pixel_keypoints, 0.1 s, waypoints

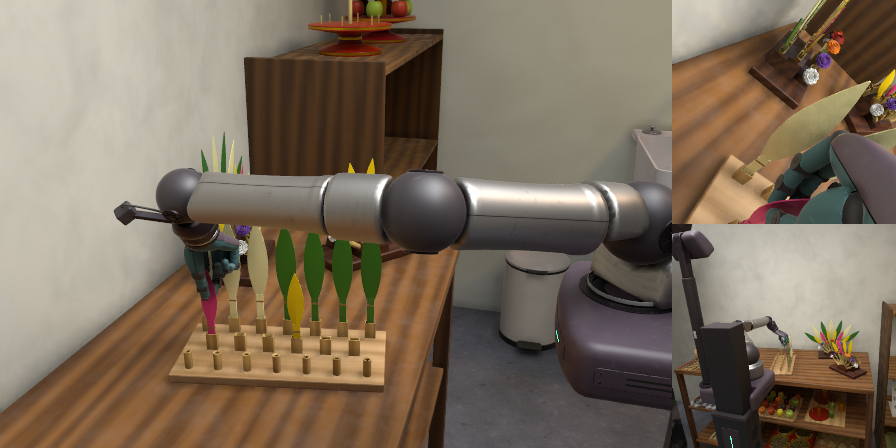R -216 113 1098, 1 94 35, 9 -35 93, 0, tips 17 42 123, 21 55 123, 5 54 121, -10 40 67, -22 39 60. Base. Camera 619, -1 -94 -35

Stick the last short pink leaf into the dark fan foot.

R363471489367575490371568490t502523488i499490495m500491495r500500500l500500500 B500501500
